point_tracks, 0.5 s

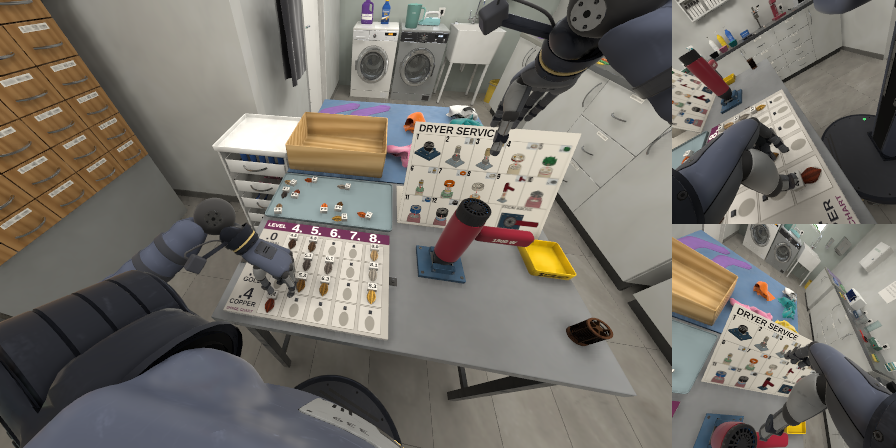R 306 -170 424, 0 66 75, 46 -67 58, 96, tips 15 -12 123, 21 106 124, 4 106 125, -13 107 122, -28 104 102. L -133 159 529, 2 80 59, -98 -8 15, 20, tips 12 -22 125, 15 -71 126, 6 -43 74, -10 -40 66, -22 -39 60. Base. Head 27 49. Camera 548, 0 -66 -75
0: (540.5, 55.8, 0.334)
1: (495.4, 147.6, 0.390)
2: (497.8, 120.9, 0.458)
3: (0.015, -0.012, 0.123)
4: (0.021, 0.106, 0.124)
5: (0.004, 0.106, 0.125)
6: (-0.013, 0.107, 0.122)
7: (-0.028, 0.104, 0.102)
10: (268.8, 253.8, 0.457)
11: (270.9, 289.5, 0.532)
12: (286.9, 291.7, 0.526)
13: (0.012, -0.022, 0.125)
14: (0.015, -0.071, 0.126)
15: (0.006, -0.043, 0.074)
16: (-0.010, -0.040, 0.066)
17: (-0.022, -0.039, 0.060)
base: (0.000, 0.000, 0.000)
head: (0.480, 0.851)

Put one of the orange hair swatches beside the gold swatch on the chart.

0: (540.6, 55.7, 0.334)
1: (495.5, 147.6, 0.390)
2: (497.9, 120.9, 0.458)
10: (269.1, 241.1, 0.457)
11: (273.4, 279.8, 0.529)
12: (289.9, 278.5, 0.529)
13: (0.015, -0.023, 0.124)
14: (0.015, -0.070, 0.126)
16: (-0.010, -0.040, 0.065)
17: (-0.021, -0.039, 0.060)
head: (0.480, 0.850)
